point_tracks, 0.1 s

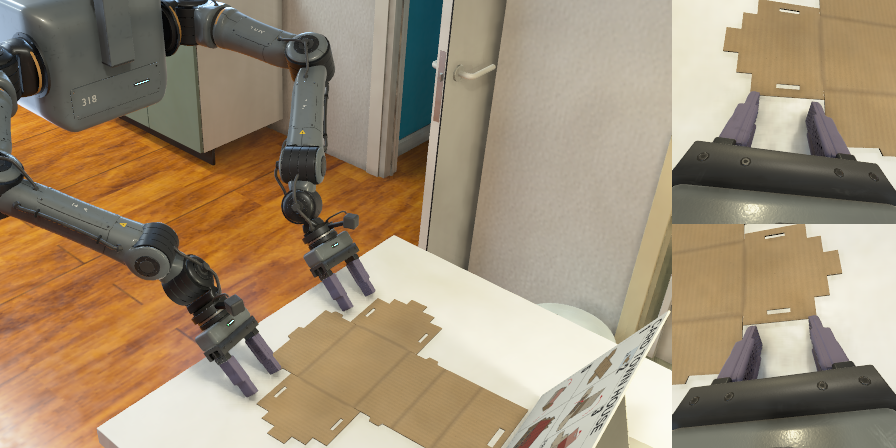R -129 263 1371, 59 81 6, -54 45 -72, 56. L 40 142 1567, 51 86 -3, -67 39 -63, 56. Base. Camera 987, 3 -84 -54
0: (217.7, 320.3, 1.364)
1: (272.7, 363.5, 1.399)
2: (245.8, 389.4, 1.344)
10: (324.1, 242.8, 1.570)
11: (342.6, 304.1, 1.543)
12: (368.2, 286.9, 1.591)
base: (0.000, 0.000, 0.000)

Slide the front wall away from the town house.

0: (217.5, 321.1, 1.365)
1: (272.4, 364.1, 1.400)
2: (245.7, 390.1, 1.345)
10: (324.1, 243.9, 1.571)
11: (342.5, 305.1, 1.545)
12: (368.0, 288.0, 1.592)
